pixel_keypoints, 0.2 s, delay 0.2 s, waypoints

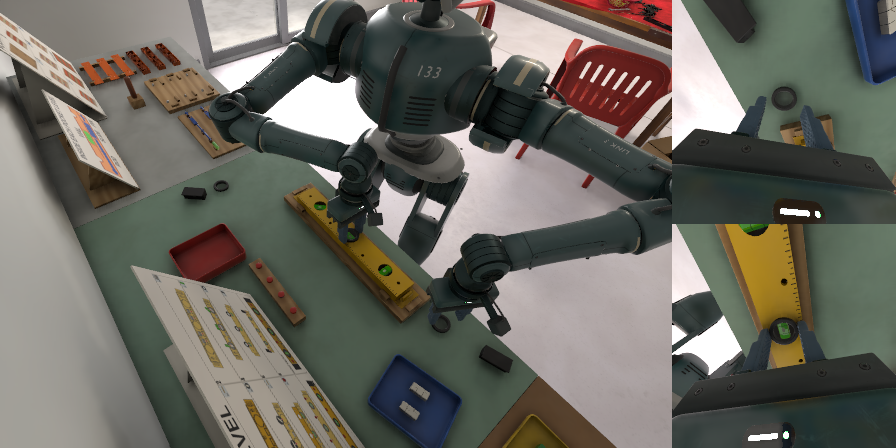R 35 19 831, -3 65 76, -78 46 -42, 38. L 222 184 718, -5 63 77, -99 9 -13, 49. Base. Camera 707, 5 -63 -77

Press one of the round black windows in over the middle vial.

R517458501521504498506519504 L624598522 B500500500
